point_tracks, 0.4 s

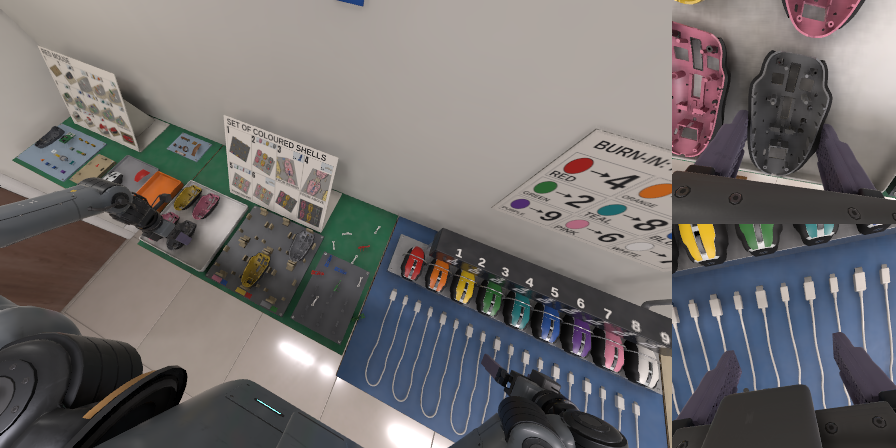R 423 362 547, 14 10 99, 91 38 -17, 94. L -569 46 809, 0 41 91, 92 35 -15, 66. Base. Head 25 66. Camera 794, 0 -41 -91
0: (546.8, 405.5, 0.429)
1: (484.2, 359.6, 0.557)
2: (532.6, 382.7, 0.538)
10: (152.7, 222.1, 0.699)
11: (187.1, 240.1, 0.802)
12: (167.8, 231.5, 0.815)
base: (0.000, 0.000, 0.000)
head: (0.436, 1.150)

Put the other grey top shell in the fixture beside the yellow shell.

0: (546.7, 405.4, 0.429)
1: (484.1, 359.5, 0.557)
2: (532.5, 382.6, 0.538)
10: (148.3, 219.4, 0.665)
11: (184.3, 238.4, 0.768)
12: (165.1, 229.9, 0.781)
head: (0.434, 1.151)
